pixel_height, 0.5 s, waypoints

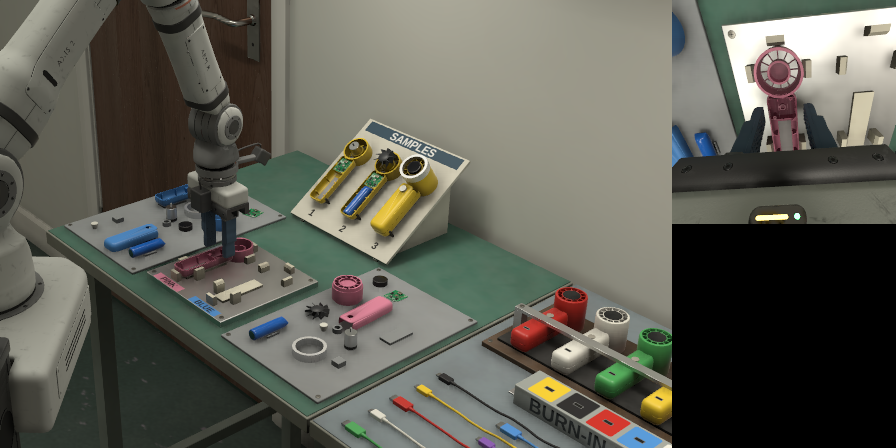R -177 898 1682, 0 100 0, 66 0 -75, 43. Base. Camera 942, 1 45 89, 100 -2 0

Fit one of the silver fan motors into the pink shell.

R253243083500500500487 B500500500
